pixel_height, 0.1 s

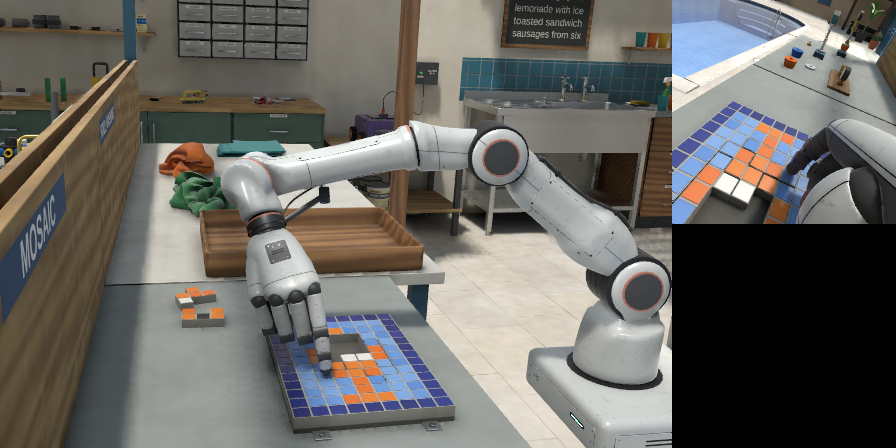R -13 502 1071, 27 96 5, 22 -1 -98, 83, tips 21 -5 177, 21 138 178, 9 62 105, -14 57 94, -31 55 85. Base. Camera 549, 1 27 96, 100 -4 0

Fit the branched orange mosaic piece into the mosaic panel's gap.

R313335058500512499494t500505500i500493501m500500499r500500500l500500500
